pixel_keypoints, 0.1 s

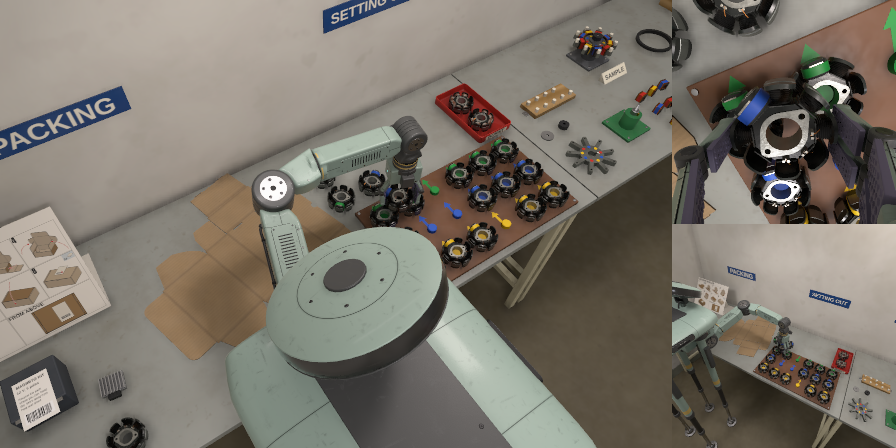R 176 -74 1446, 0 57 82, 98 -16 11, 82. Base. Camera 1225, 0 -58 -82

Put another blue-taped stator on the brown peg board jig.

R588433487566473493599477482 B500500500
